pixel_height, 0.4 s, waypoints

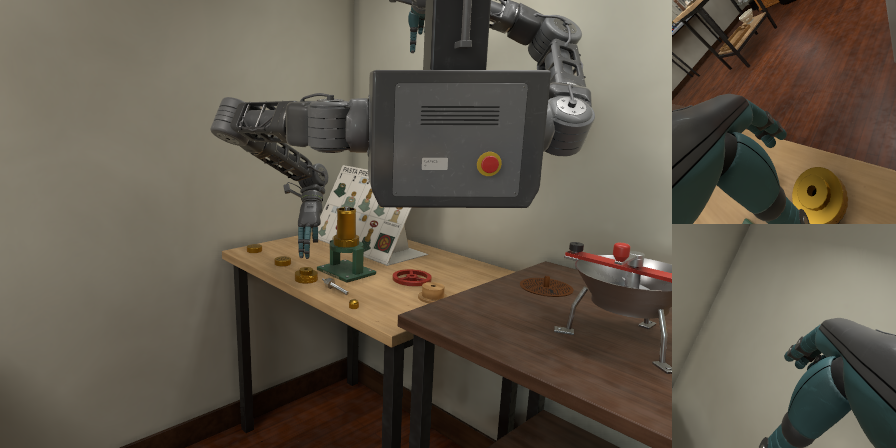R 229 -130 1642, 0 85 52, 20 -51 84, 96, tips 15 -12 123, 21 106 124, 4 106 125, -13 107 122. L -88 466 1517, 0 100 0, 3 0 100, 93, tips 15 7 125, 23 -101 125, 7 -100 126, -10 -40 66. Base. Camera 564, 0 25 97, 100 0 0

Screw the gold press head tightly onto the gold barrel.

R414038694t500500500i500500500r500500500 L305253079500499500501t500500500i500501500m500500500r500500500 B500500500
